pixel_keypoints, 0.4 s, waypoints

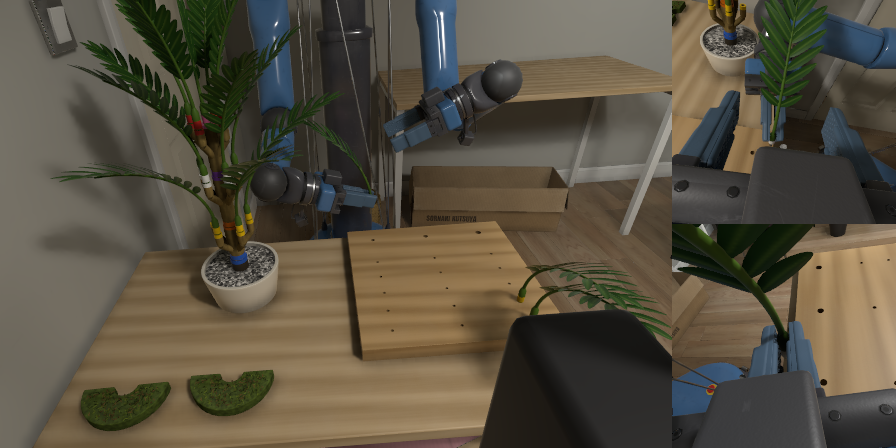R 72 -56 894, 94 13 32, 21 53 -82, 10. L 118 -178 818, -88 42 20, -6 -54 84, 76. Base. Camera 1264, -6 -84 -55

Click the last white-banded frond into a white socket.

R474443499525455488527461497 L615329502555361495567388494 B500500500
